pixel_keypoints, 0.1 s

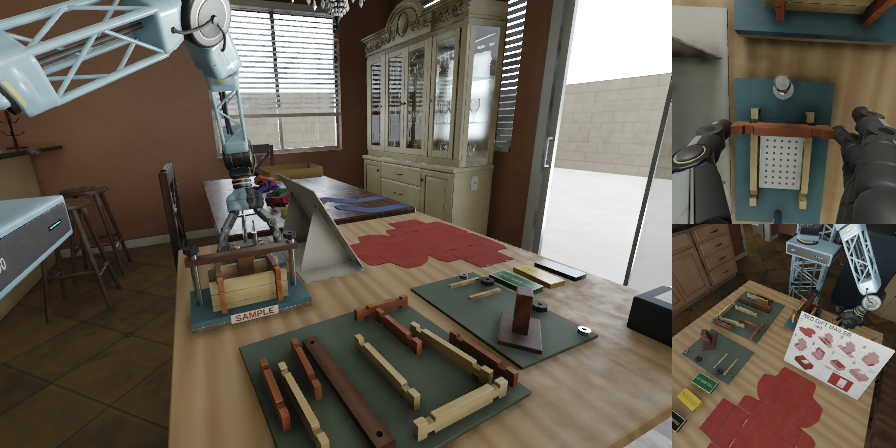R -270 60 1077, 14 99 8, -92 16 -36, 135, tips 0 -82 176, 30 97 176, 0 76 178, -30 97 176. Base. Camera 439, -4 -96 -29

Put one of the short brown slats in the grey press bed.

R409471501437521498393532503t500508502i500500500m500489502r500500500 B500500500
